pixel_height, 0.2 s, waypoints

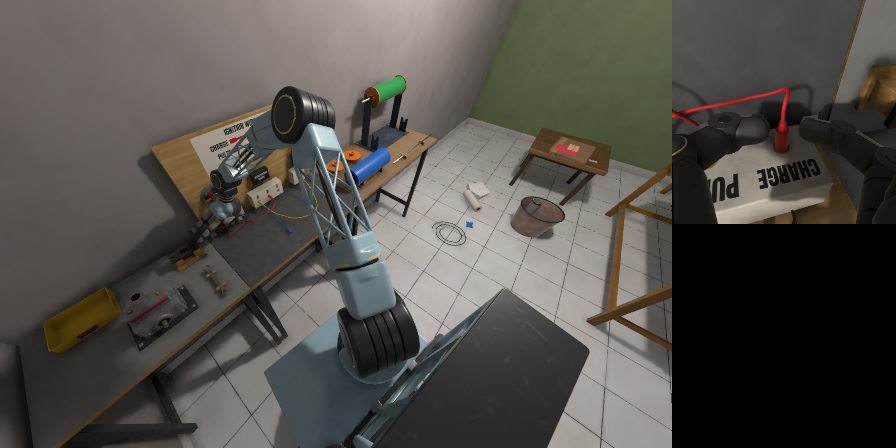R -499 775 662, -33 94 -7, -65 -27 -71, 25, tips 0 -25 158, 30 124 157, 0 23 160, -30 125 157. Base. Camera 829, 0 75 66, 100 0 0

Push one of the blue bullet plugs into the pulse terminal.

R228225074501515499501t500499500i500500500m500500500r500500500 B500500500
